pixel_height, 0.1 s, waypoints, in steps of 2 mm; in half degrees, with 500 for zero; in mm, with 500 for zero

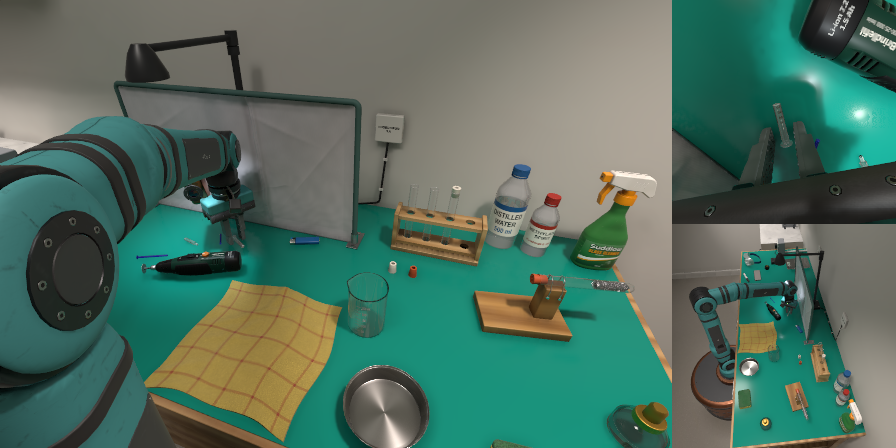R -253 486 672, 0 100 0, -74 0 -67, 22. Camera 1362, 0 56 83, 100 0 0

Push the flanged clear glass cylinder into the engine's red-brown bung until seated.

R235237437500499499500
